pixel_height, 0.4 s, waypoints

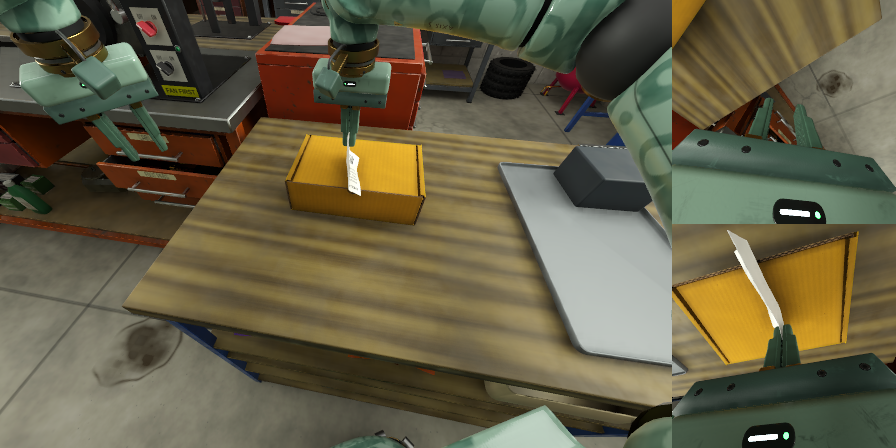R 25 254 419, 1 100 7, -98 -1 17, 0. L -289 218 336, -2 99 14, -84 6 -54, 30. Base. Head -16 50. Camera 379, 0 77 64, 100 0 0

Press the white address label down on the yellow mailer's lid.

R342107181506495497499 L141135160499551507500 B500500500 E501500
